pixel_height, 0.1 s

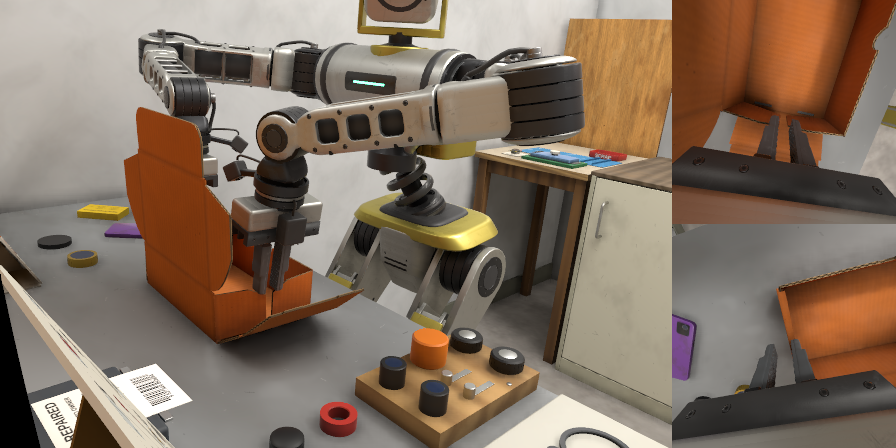R -228 306 918, 0 100 -2, 63 -2 -78, 21. L -75 317 722, -11 99 10, 78 2 62, 16. Base. Camera 391, 2 30 95, 100 -5 0

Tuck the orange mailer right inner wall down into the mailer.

R189229075502500501501 L268266095501503498502 B500500500
